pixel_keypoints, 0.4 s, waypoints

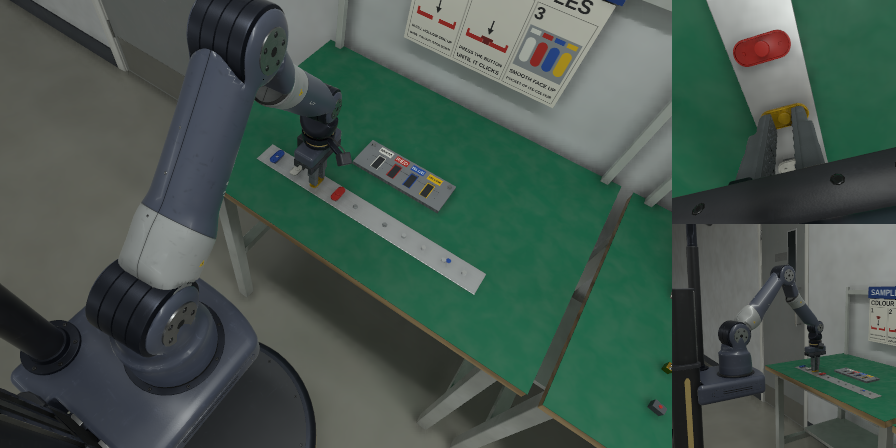R -44 -110 1049, -6 55 84, -56 67 -48, 17. Base. Camera 849, 7 -54 -84

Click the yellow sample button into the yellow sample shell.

R482372498 B500500500
